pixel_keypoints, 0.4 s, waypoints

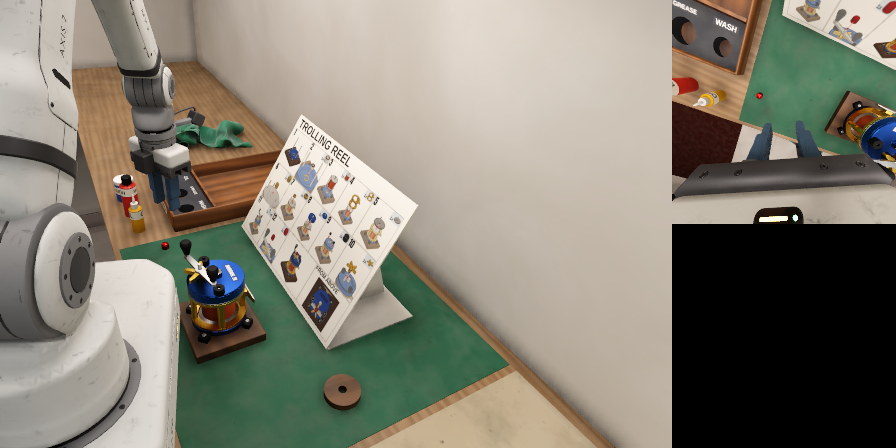R -328 -46 912, -7 83 56, 83 36 -43, 33. Base. Camera 1450, 7 -83 -55

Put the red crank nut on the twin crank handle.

R319423601315497582339500607 B500500500
